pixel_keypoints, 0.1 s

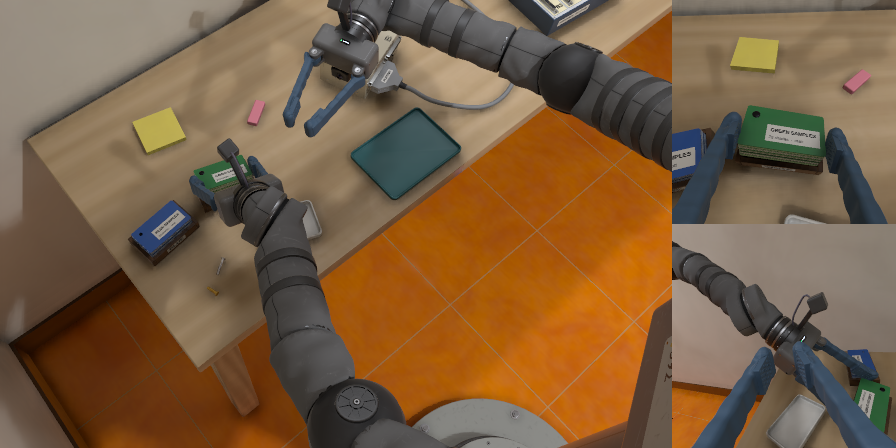R -52 -156 971, -48 83 -29, -87 -43 22, 20. L -187 -81 1096, -41 -32 85, 89 -35 30, 89. Camera 1773, 3 -44 -90

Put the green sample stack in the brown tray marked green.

R503256500 L412457503417412501363441504
